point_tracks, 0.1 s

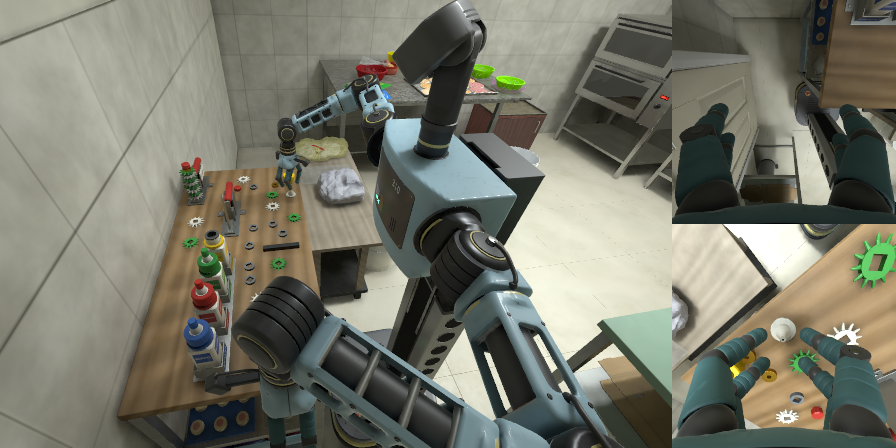R -185 -167 1227, -5 74 67, -45 58 -68, 33, tips 19 -25 131, 19 24 131, -19 24 131, -19 -24 131. L -63 259 440, -4 75 66, -18 -66 73, 112, tips 19 66 131, 19 -66 131, -19 -66 131, -19 66 131. Base. Camera 1628, 5 -75 -66
0: (287.2, 154.5, 1.147)
1: (292.4, 178.2, 1.245)
2: (285.2, 184.6, 1.208)
3: (0.019, -0.025, 0.131)
4: (0.019, 0.024, 0.131)
5: (-0.019, 0.024, 0.131)
6: (-0.019, -0.024, 0.131)
10: (285.7, 367.2, 0.360)
11: (287.7, 358.5, 0.488)
12: (295.1, 459.7, 0.392)
13: (0.019, 0.066, 0.131)
14: (0.019, -0.066, 0.131)
15: (-0.019, -0.066, 0.131)
16: (-0.019, 0.066, 0.131)
base: (0.000, 0.000, 0.000)

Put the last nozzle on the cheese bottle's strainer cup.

0: (287.6, 155.7, 1.150)
1: (292.7, 179.1, 1.248)
2: (285.5, 185.6, 1.211)
6: (-0.019, -0.023, 0.131)
10: (285.8, 367.2, 0.360)
11: (287.7, 358.4, 0.488)
12: (295.2, 459.5, 0.392)
